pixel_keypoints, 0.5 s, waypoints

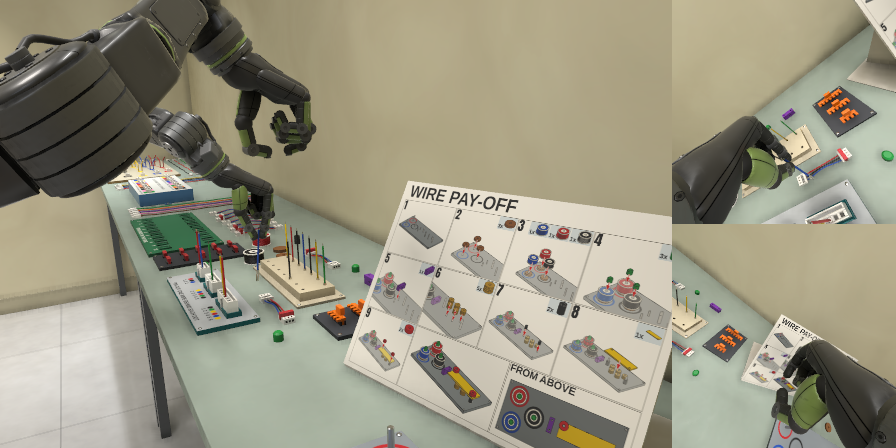R -74 -84 747, 5 97 25, 89 -15 42, 7, tips 17 31 107, 18 62 108, 7 44 74, -10 40 66, -21 39 60. L -145 15 1070, 11 96 25, -90 20 -39, 0, tips 15 -39 124, 16 -54 126, 7 -44 71, -9 -40 63, -22 -39 57. Base. Camera 424, -5 -97 -24

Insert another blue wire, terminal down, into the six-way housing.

R436261500431406499454402501t500500500i500500500m500500499r500500500l500500500 L377433475382531475392528476t500497500i500503499m500500500r500500500l500500500 B500500500
